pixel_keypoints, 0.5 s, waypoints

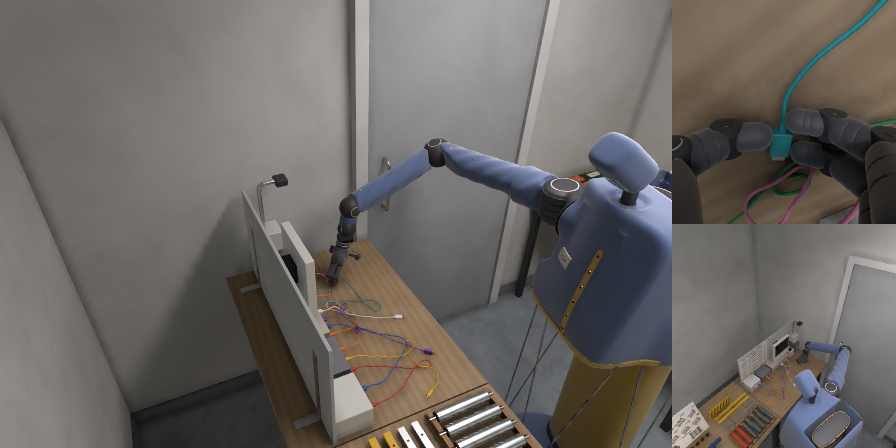R -4 233 2129, -19 82 54, -32 47 -82, 12, tips 0 -21 158, 15 10 159, -15 17 160. Base. Camera 1389, -3 -83 -56

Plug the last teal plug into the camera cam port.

R503547502499577499498580504t500516492i500490495m500488494 B500500500
